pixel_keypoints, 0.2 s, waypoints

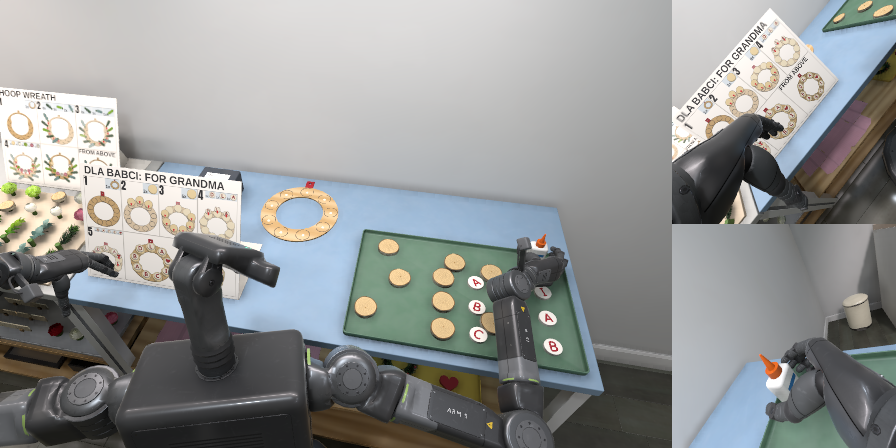R 521 68 1078, 19 -37 91, 98 11 -16, 64, tips 15 7 125, 21 86 126, 4 87 126, -13 87 121, -27 89 109. L -530 144 898, 4 68 73, -52 64 -57, 96, tips 15 12 123, 21 -106 124, 4 -106 125, -13 -107 122, -28 -104 102. Base. Camera 880, -1 -70 -71

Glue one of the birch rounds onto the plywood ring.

R715577476683539479721545477t500500500i500500500m500500500r500500500l499500500 L226547500231629500277570500
